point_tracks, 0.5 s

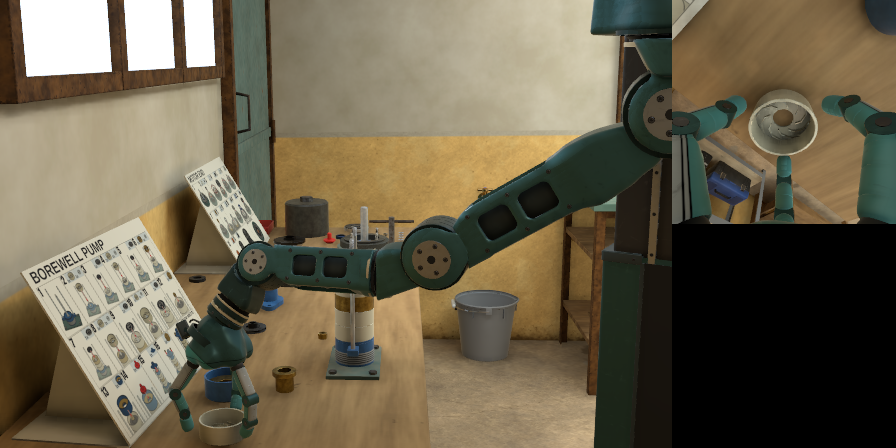R -171 293 1254, 2 98 20, 96 -7 26, 88, tips 0 -52 152, 45 26 152, -45 26 152. Base. Camera 565, -2 -98 -20
0: (218.3, 341.3, 1.230)
1: (186.1, 421.2, 1.240)
2: (257.1, 411.9, 1.268)
3: (0.000, -0.052, 0.152)
4: (0.045, 0.026, 0.152)
5: (-0.045, 0.026, 0.152)
base: (0.000, 0.000, 0.000)

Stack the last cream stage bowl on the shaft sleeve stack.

0: (218.3, 341.3, 1.230)
1: (191.2, 420.5, 1.242)
2: (252.2, 412.5, 1.266)
3: (0.000, -0.043, 0.151)
4: (0.038, 0.022, 0.152)
5: (-0.038, 0.022, 0.152)
